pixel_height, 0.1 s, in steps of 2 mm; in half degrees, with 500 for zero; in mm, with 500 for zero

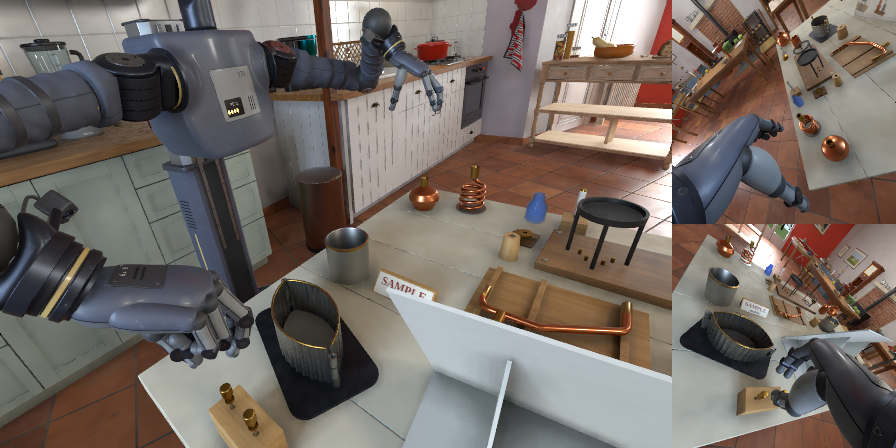R -158 272 245, 11 99 4, 94 -12 32, 24, tips 15 27 124, 23 66 126, 6 67 125, -10 40 66, -22 39 60. L 190 162 906, 0 100 0, -87 0 49, 96, tips 15 12 123, 21 -106 124, 4 -106 125, -12 -107 122, -28 -104 102. Camera 1181, -4 48 88, 100 9 0

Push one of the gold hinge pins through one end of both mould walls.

R210360448499501502499t500500500i500500500m500500500r500500500l500500500 L413106509500500500500
